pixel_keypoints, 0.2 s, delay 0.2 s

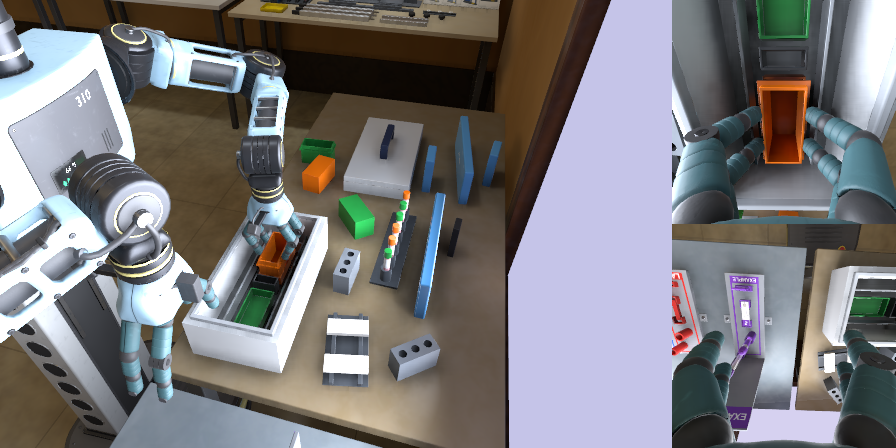R -197 142 559, 0 75 67, 21 -65 73, 112, tips 19 -66 131, 19 66 131, -19 66 131, -19 -66 131. L -125 44 934, 1 75 66, -97 -16 20, 39, tips 19 27 130, 19 -28 131, -19 -28 131, -19 27 131. Base. Camera 735, 0 -75 -66

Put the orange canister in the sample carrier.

R315572500314742500364608500 L433463500423526502455535499t500507500i500494500m500493500r500507500
